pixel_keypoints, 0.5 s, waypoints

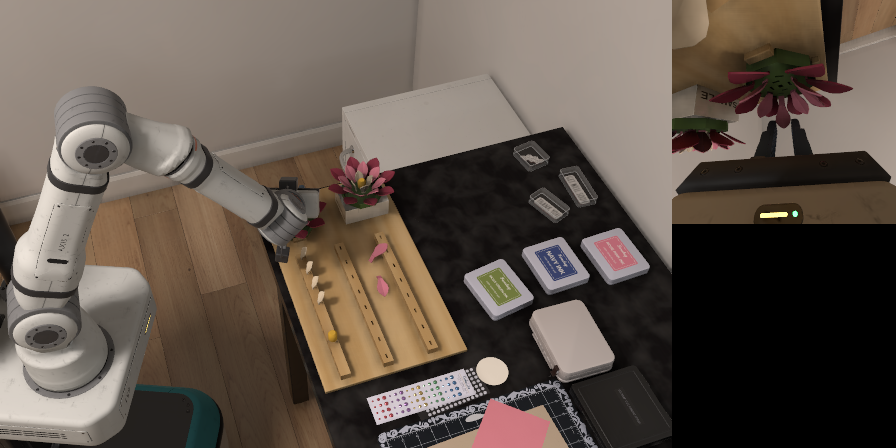R -83 -64 1612, 4 -26 97, -100 -2 4, 20. Base. Camera 1258, -2 -65 -76

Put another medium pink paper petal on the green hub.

R452473502465451502448451501 B500500500
